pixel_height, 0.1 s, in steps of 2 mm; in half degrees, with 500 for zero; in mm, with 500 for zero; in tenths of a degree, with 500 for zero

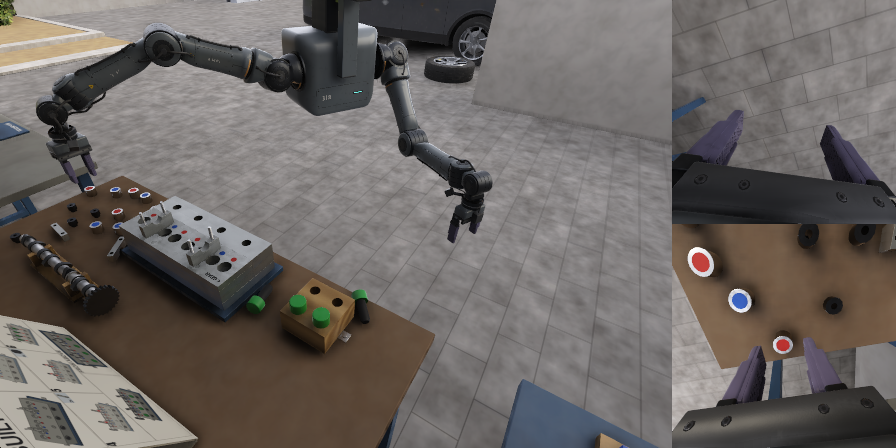R -798 583 998, 0 100 0, -56 0 -83, 47. L 456 794 979, 0 100 0, 86 0 50, 94. Base. Camera 1526, 1 61 79, 100 -1 0

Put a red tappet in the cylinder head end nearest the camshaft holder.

R085179459500500500500 L461233366 B500500500
